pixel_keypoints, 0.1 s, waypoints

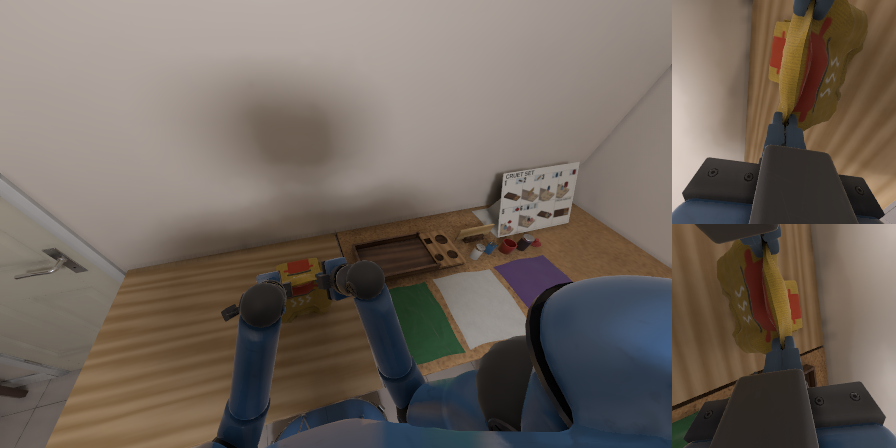R -41 152 638, -44 19 88, -20 -97 11, 4. L -164 175 615, -15 14 98, 20 97 -11, 6. Base. Camera 819, 0 -69 -72

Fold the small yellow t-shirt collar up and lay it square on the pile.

R503581535485584531484575529 L434600539441598531440588531 B500501500
